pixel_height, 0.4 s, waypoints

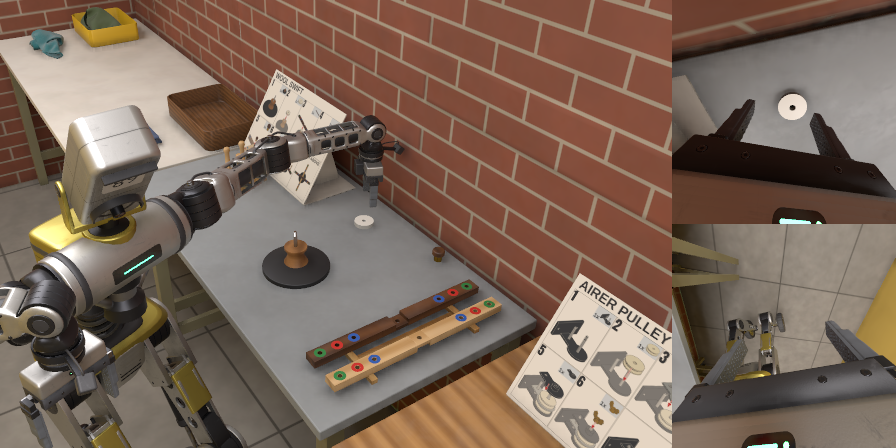R -379 808 682, 0 100 0, -58 0 -81, 110. L 106 1008 1648, 0 100 0, 17 0 -99, 78. Base. Camera 1093, 1 56 83, 100 -1 0

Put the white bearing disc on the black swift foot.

R079413285 L364208050 B500500500
